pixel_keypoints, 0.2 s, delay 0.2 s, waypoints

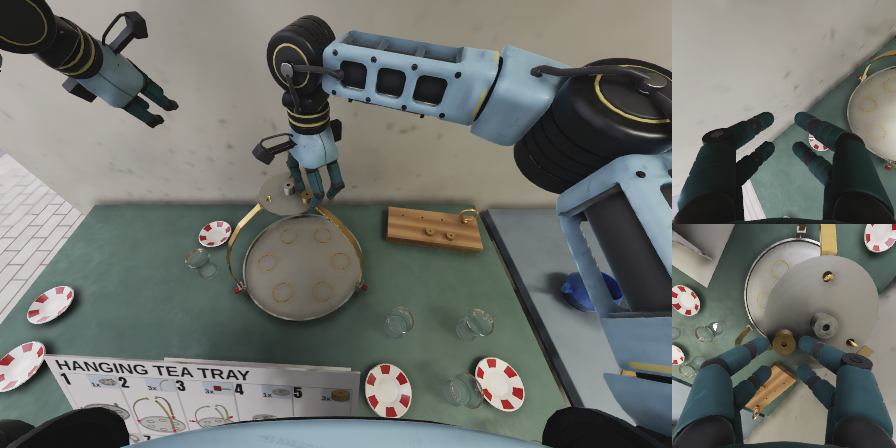R -38 -65 471, 0 61 79, -55 -66 51, 29, tips 18 -23 131, 19 23 131, -19 22 131, -19 -22 131. L -326 -218 453, 0 -4 100, 71 71 3, 21, tips 19 18 131, 19 -18 131, -19 -18 131, -19 18 131. Base. Head 0 52. Camera 634, 0 -61 -79

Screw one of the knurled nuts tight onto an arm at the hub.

R474363501483454514475442488t500508500i500493500m500493500r500507500 L257260501330333501312306500t500500500i500499500m500499500r500500500 B500499500 E500502
